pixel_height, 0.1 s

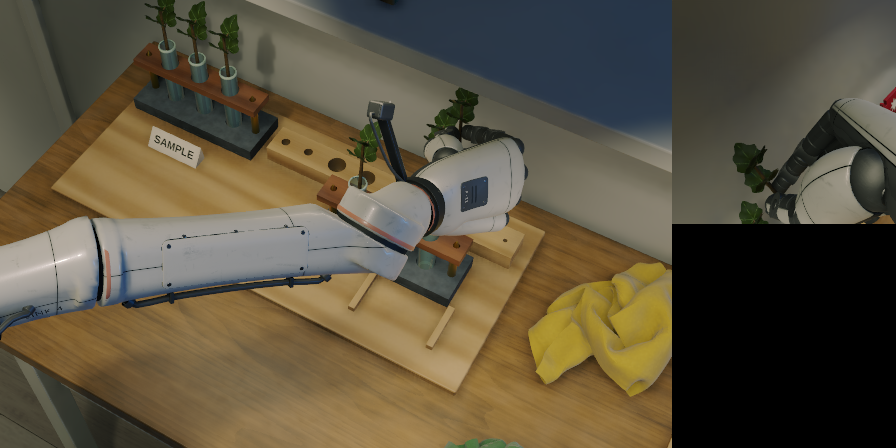R 153 936 807, -5 55 83, 100 1 6, 0, tips 21 55 177, 23 77 178, 9 63 92, -14 60 82, -31 58 74. Camera 1194, 0 81 58, 100 0 0

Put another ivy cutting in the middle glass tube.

R436129285501499500500t501506498i501494498m500500500r500500500l500500500
